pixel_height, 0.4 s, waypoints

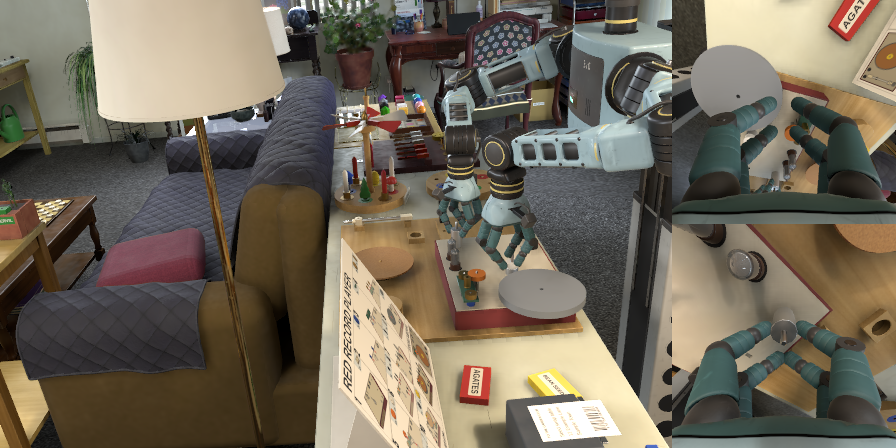R 240 667 1373, 0 100 0, -65 0 76, 21, tips 18 -19 131, 19 19 131, -19 6 127, -19 -6 127. L 272 593 1073, 1 100 2, -97 1 -25, 14, tips 18 15 131, 19 -15 131, -19 -15 131, -19 14 131. Base. Camera 772, -4 42 91, 100 10 0

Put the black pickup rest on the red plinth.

R464229104500598499486t500501500i500498499m500500500r500500500 L505256179500500500499t500500500i500501499m500501499r500500500
